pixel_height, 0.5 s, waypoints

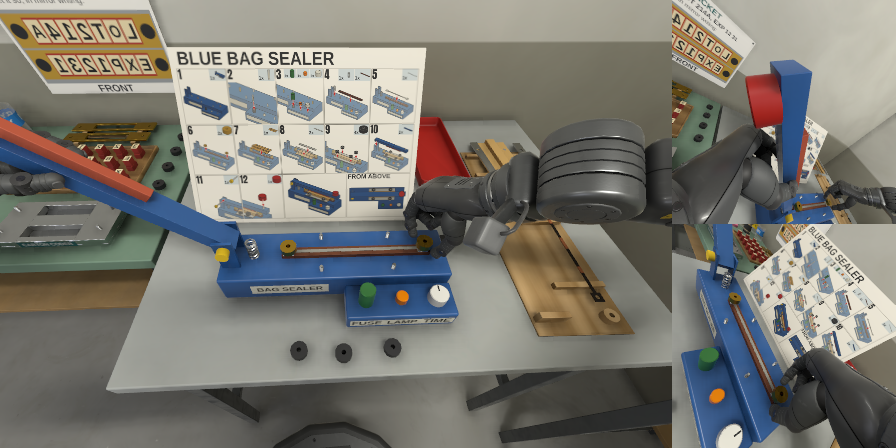R 141 356 264, 0 100 0, -61 0 80, 18, tips 15 24 125, 15 70 126, 6 44 74, -10 40 66, -22 39 59. L -292 203 246, 98 17 4, 4 0 -100, 16, tips 15 -25 124, 15 -66 126, 6 -45 62, -10 -43 55, -22 -41 51. Base. Head -4 40. Camera 446, 1 77 64, 100 -1 0

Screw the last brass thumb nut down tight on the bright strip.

R424238091500471501500t500500500i500500500m500500500r500500500l500500500 L060164243500500500485t503485496i502516496m500500500r500500500l500500500 B500500500
